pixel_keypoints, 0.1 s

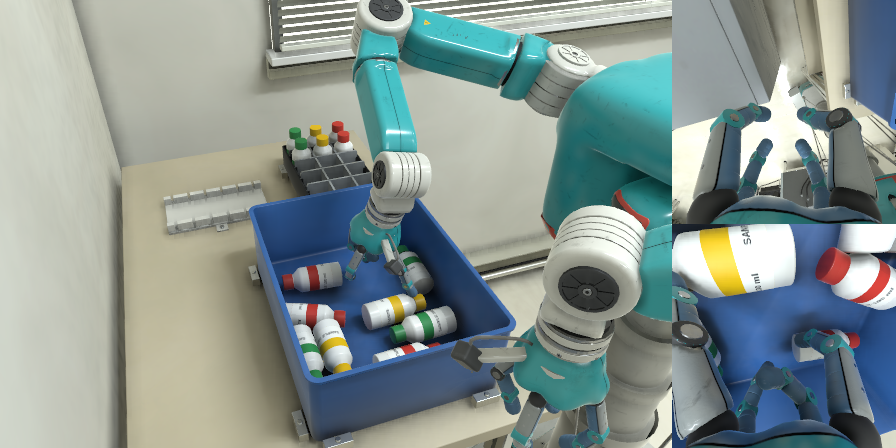R 41 72 943, -25 67 70, -82 -53 22, 71, tips 0 -101 103, 25 0 123, 0 -17 79, -25 0 123. L 206 200 550, 2 80 60, -72 -40 57, 43, tips 0 28 123, 28 0 123, 0 -28 123, -28 0 123. Base. Camera 693, -1 -80 -60

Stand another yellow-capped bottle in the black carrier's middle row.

R546474487545572480507527492t500500500i500500500m500500500r500500501 L729675500676767498729820503t500500500i500500500m500500500r500500500 B500500500
